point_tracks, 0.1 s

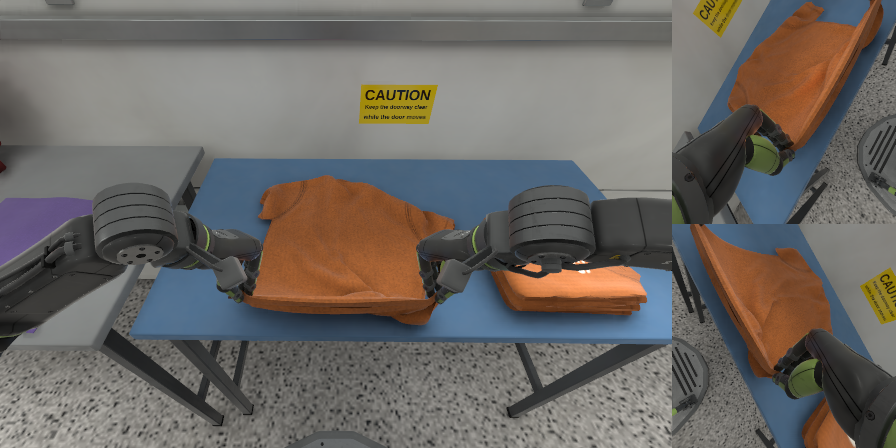R 159 106 483, 9 78 62, -50 -51 71, 0, tips 17 35 124, 21 49 125, 4 45 124, -13 47 122, -28 48 110. L -148 106 486, -8 79 61, -49 50 -71, 0, tips 16 -35 123, 22 -49 125, 6 -48 126, -12 -47 122, -27 -48 109. Base. Head 0 47. Camera 1270, 0 -68 -73
0: (444.5, 232.3, 0.409)
1: (438.8, 293.4, 0.476)
2: (429.7, 285.1, 0.490)
3: (0.017, 0.035, 0.124)
4: (0.021, 0.049, 0.125)
5: (0.004, 0.045, 0.124)
6: (-0.013, 0.047, 0.122)
7: (-0.028, 0.048, 0.110)
10: (234.3, 231.8, 0.412)
11: (238.8, 293.1, 0.479)
12: (247.6, 284.9, 0.493)
13: (0.016, -0.035, 0.123)
14: (0.022, -0.049, 0.125)
15: (0.006, -0.048, 0.126)
16: (-0.012, -0.047, 0.122)
17: (-0.027, -0.048, 0.109)
base: (0.000, 0.000, 0.000)
head: (0.002, 0.819)

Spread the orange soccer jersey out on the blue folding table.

0: (444.1, 234.3, 0.410)
1: (439.0, 295.5, 0.476)
2: (429.8, 287.3, 0.490)
3: (0.020, 0.070, 0.106)
4: (0.018, 0.027, 0.113)
5: (0.005, 0.037, 0.119)
6: (-0.013, 0.048, 0.122)
10: (234.6, 233.3, 0.413)
11: (239.0, 294.3, 0.479)
12: (247.8, 286.1, 0.494)
13: (0.020, -0.071, 0.105)
14: (0.018, -0.027, 0.114)
15: (0.005, -0.036, 0.119)
head: (0.000, 0.820)
